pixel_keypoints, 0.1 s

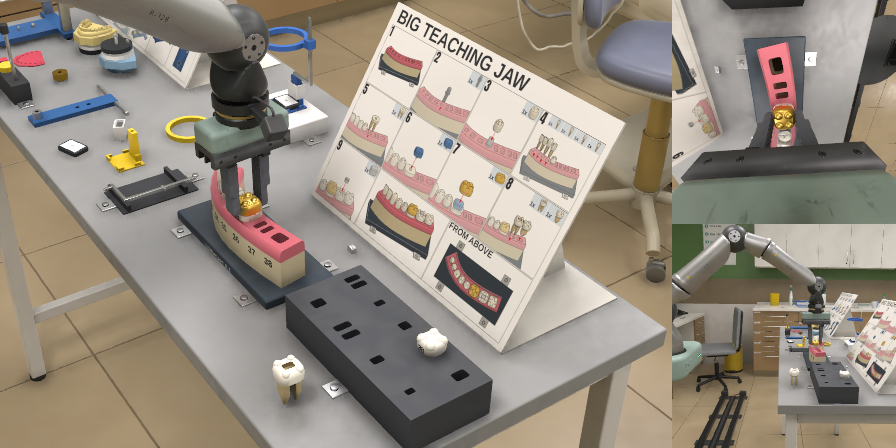R -115 -32 1321, 1 83 56, -80 34 -49, 31. Camera 809, 0 -83 -56

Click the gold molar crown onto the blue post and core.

R405338500430450502391473498
